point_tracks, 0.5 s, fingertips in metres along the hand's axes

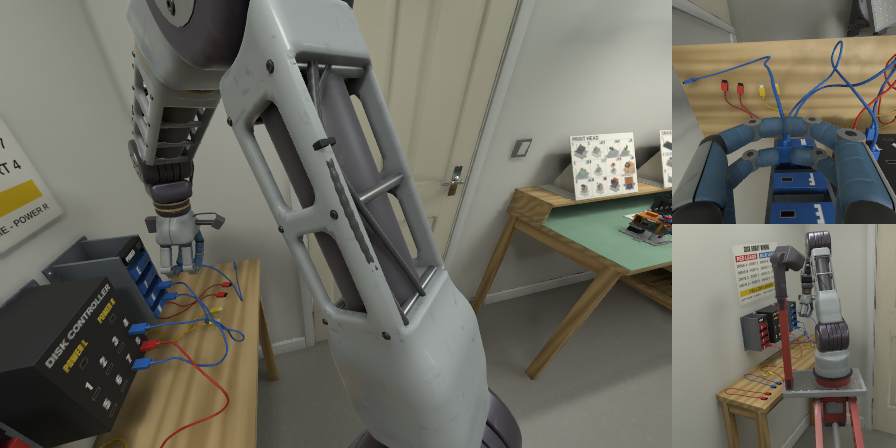R -339 103 550, -11 86 49, 24 50 -83, 0, tips 18 -7 130, 18 5 130, -18 14 131, -18 -13 130. Base. Camera 1414, 0 -86 -51
0: (176.6, 222.5, 0.492)
1: (189.1, 264.7, 0.559)
2: (186.7, 270.4, 0.542)
3 thumb: (0.018, -0.007, 0.130)
4 index: (0.018, 0.005, 0.130)
5 middle: (-0.018, 0.014, 0.131)
6 ring: (-0.018, -0.013, 0.130)
base: (0.000, 0.000, 0.000)

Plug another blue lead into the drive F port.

0: (169.2, 225.0, 0.489)
1: (182.4, 267.1, 0.556)
2: (179.7, 272.9, 0.539)
3 thumb: (0.018, 0.010, 0.117)
4 index: (0.018, -0.021, 0.108)
5 middle: (-0.018, -0.013, 0.111)
6 ring: (-0.018, 0.013, 0.111)
